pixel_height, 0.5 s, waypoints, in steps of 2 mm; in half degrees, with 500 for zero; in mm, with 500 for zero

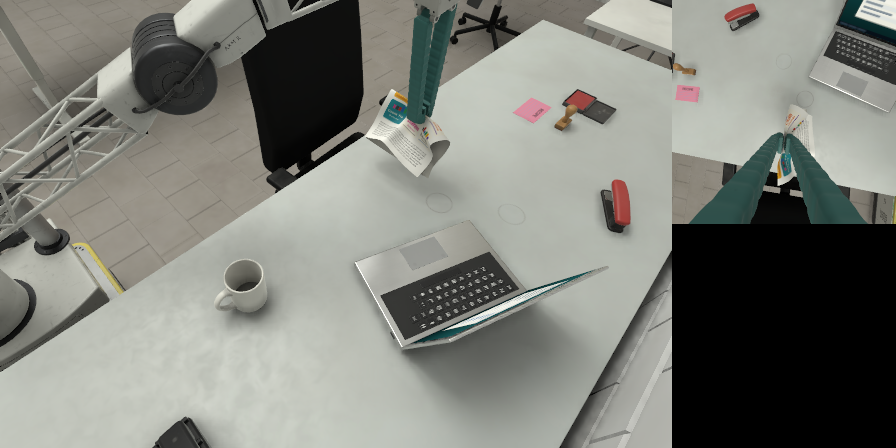R 233 591 816, 10 99 10, -70 14 -70, 2. Camera 1535, 3 79 61, 100 -4 0

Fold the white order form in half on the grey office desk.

R419109472500500500503
